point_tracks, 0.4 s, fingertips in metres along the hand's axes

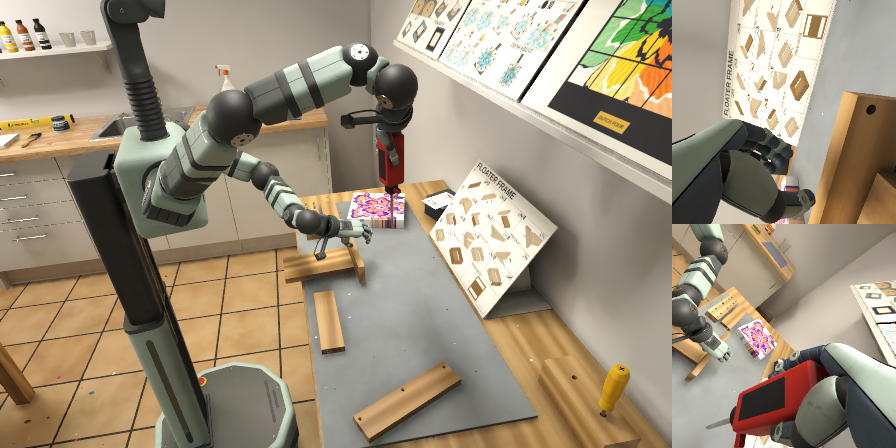R 103 -134 856, 9 81 58, 3 -58 81, 31, tips -5 17 101, 23 56 105, 4 66 106, -13 61 101. L 68 55 1254, 28 45 85, -94 30 15, 37, tips 13 -15 104, 17 -64 105, 3 -65 105, -10 -65 102. Base. Camera 816, -7 -85 -53
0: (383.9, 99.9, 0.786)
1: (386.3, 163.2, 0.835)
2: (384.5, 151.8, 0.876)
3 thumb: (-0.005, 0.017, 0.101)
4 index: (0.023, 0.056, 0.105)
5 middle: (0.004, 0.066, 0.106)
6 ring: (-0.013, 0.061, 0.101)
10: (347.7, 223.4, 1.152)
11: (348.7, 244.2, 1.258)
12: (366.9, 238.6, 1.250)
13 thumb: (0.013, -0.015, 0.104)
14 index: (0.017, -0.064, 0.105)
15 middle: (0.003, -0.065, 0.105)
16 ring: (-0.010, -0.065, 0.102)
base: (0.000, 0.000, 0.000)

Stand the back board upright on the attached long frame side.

0: (383.6, 99.7, 0.784)
1: (385.8, 161.5, 0.839)
2: (384.6, 153.2, 0.869)
3 thumb: (0.015, 0.064, 0.078)
4 index: (0.017, 0.033, 0.094)
5 middle: (0.004, 0.044, 0.098)
6 ring: (-0.011, 0.053, 0.100)
10: (336.0, 218.3, 1.175)
11: (345.7, 245.9, 1.262)
12: (363.0, 239.6, 1.244)
13 thumb: (0.013, -0.014, 0.104)
14 index: (0.017, -0.065, 0.105)
15 middle: (0.004, -0.065, 0.105)
